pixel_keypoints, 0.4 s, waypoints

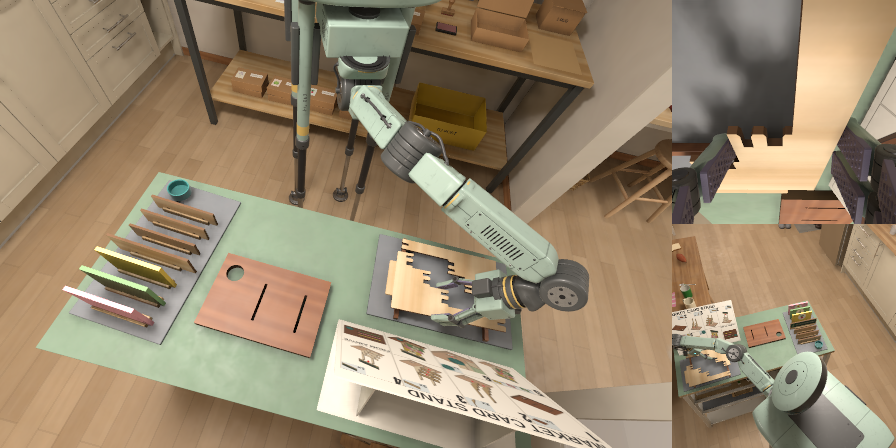R 248 181 730, -61 31 73, -21 83 -52, 69. Base. Camera 762, 10 -51 -85

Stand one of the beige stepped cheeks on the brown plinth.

R660586408624589437624637443 B500500500
